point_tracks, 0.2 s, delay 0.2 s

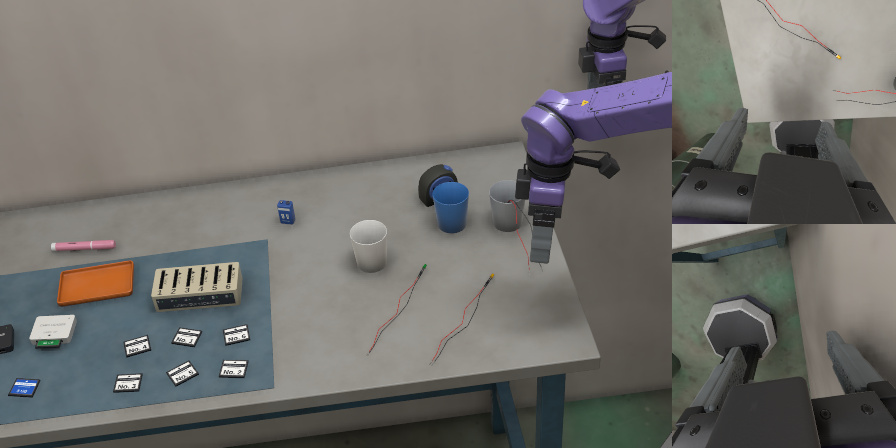R 497 -229 1938, 11 75 66, -8 -65 76, 94. L 320 21 1617, 3 80 60, 21 -59 78, 80. Camera 2127, -11 -75 -65
0: (605.6, 44.7, 1.859)
1: (610.2, 117.6, 1.895)
2: (593.6, 83.2, 1.981)
10: (547.7, 172.2, 1.546)
11: (542.1, 217.5, 1.656)
12: (538.8, 256.0, 1.578)

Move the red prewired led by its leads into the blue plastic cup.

0: (605.7, 44.7, 1.859)
1: (610.3, 117.6, 1.894)
2: (593.7, 83.2, 1.980)
10: (553.8, 153.9, 1.586)
11: (547.5, 205.2, 1.689)
12: (526.9, 231.8, 1.621)
